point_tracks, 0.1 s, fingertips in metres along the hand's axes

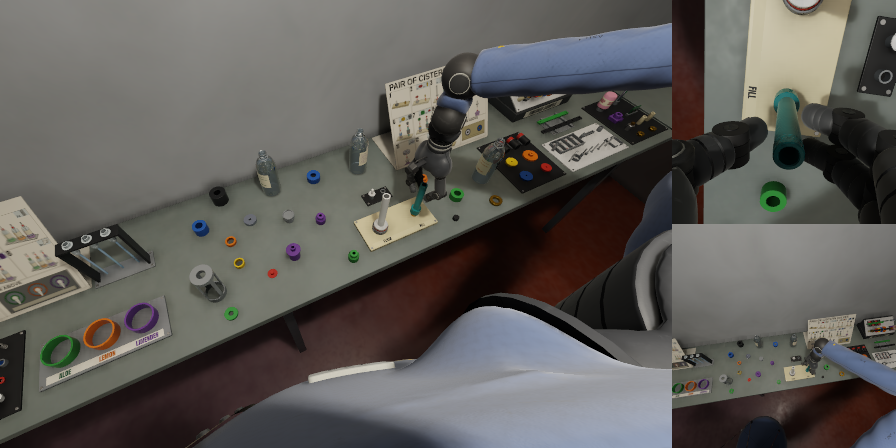R 259 -100 959, 0 55 84, -50 -72 47, 25, tips 0 -25 176, 15 23 178, -15 23 178. Base. Head -21 57. Camera 891, 0 -54 -84
0: (431.9, 161.1, 0.858)
1: (426.6, 194.8, 0.948)
2: (417.0, 184.6, 0.970)
3 thumb: (0.000, -0.025, 0.176)
4 index: (0.015, 0.023, 0.178)
5 middle: (-0.015, 0.023, 0.178)
base: (0.000, 0.000, 0.000)
head: (-0.363, 0.989)

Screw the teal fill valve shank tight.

0: (432.0, 161.0, 0.858)
1: (428.6, 192.9, 0.952)
2: (415.0, 185.7, 0.967)
3 thumb: (0.000, -0.026, 0.177)
4 index: (0.015, 0.024, 0.178)
head: (-0.360, 0.989)
